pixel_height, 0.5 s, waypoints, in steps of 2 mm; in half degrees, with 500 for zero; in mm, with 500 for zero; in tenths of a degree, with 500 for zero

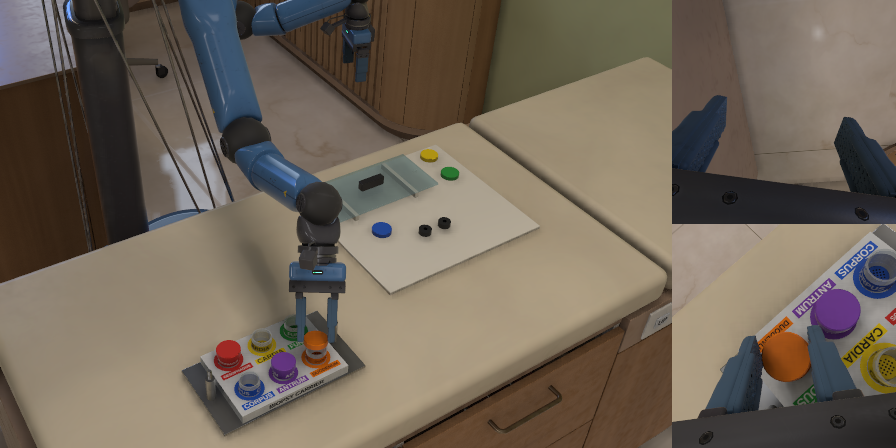R 6 1061 995, 0 78 -63, -100 0 0, 41. L 91 1109 2012, 0 100 0, -30 0 95, 94. Base. Camera 1925, 2 63 77, 100 -4 0

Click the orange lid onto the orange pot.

R316337427501499501490 L353067408 B500500500
